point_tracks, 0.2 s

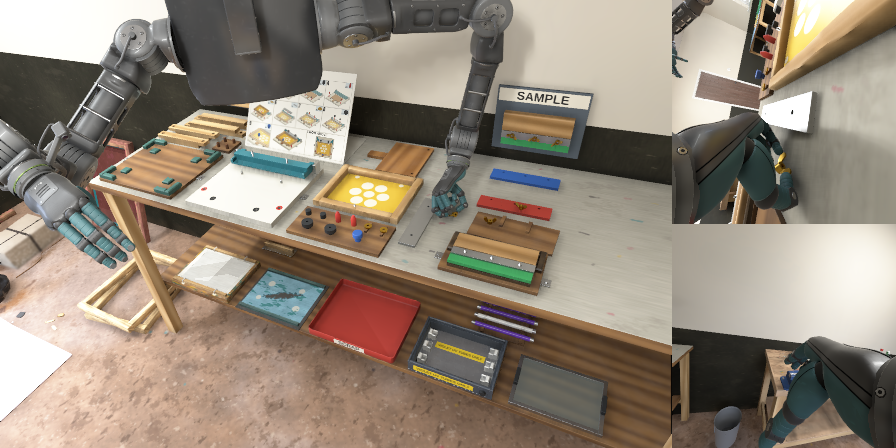R -329 23 733, 59 65 48, 49 18 -85, 96, tips 15 -12 123, 21 106 124, 4 106 125, -13 107 122. L 337 -23 1382, 34 93 9, 88 -35 33, 17, tips 16 -23 107, 17 -67 107, 6 -44 69, -10 -40 62. Base. Camera 869, -9 -78 -62
0: (49.5, 184.3, 0.676)
1: (114.9, 231.0, 0.783)
2: (123.1, 246.8, 0.684)
3: (0.015, -0.012, 0.123)
4: (0.021, 0.106, 0.124)
5: (0.004, 0.106, 0.125)
6: (-0.013, 0.107, 0.122)
10: (438.9, 175.6, 1.372)
11: (457.6, 212.8, 1.388)
12: (447.4, 217.3, 1.376)
13: (0.016, -0.023, 0.107)
14: (0.017, -0.067, 0.107)
15: (0.006, -0.044, 0.069)
16: (-0.010, -0.040, 0.062)
base: (0.000, 0.000, 0.000)

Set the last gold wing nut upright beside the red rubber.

0: (49.3, 184.3, 0.676)
1: (114.7, 231.0, 0.783)
2: (122.9, 246.8, 0.684)
10: (438.7, 175.8, 1.372)
11: (455.3, 214.0, 1.386)
12: (449.3, 216.6, 1.378)
13: (0.017, -0.026, 0.106)
14: (0.018, -0.064, 0.106)
15: (0.006, -0.044, 0.066)
16: (-0.010, -0.041, 0.060)
